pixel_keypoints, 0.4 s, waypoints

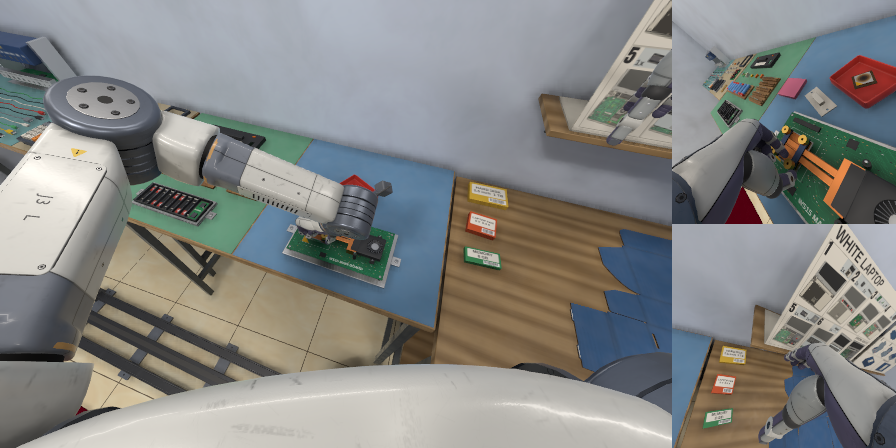R 416 -149 348, 0 59 81, 73 -55 40, 96, tips 15 -12 123, 21 106 124, 4 106 125, -13 107 122, -28 104 102. L -31 27 599, 0 59 80, 66 61 -45, 11, tips 15 -29 124, 15 -65 126, 6 -44 74, -10 -41 66, -22 -39 60. Base. Head -5 54. Camera 560, 0 -59 -81

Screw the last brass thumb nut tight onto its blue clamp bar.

R883181499780367500800321500 L485466499491516509483513491t500495500i500507500m500500500r500500499l500500500 B500500500
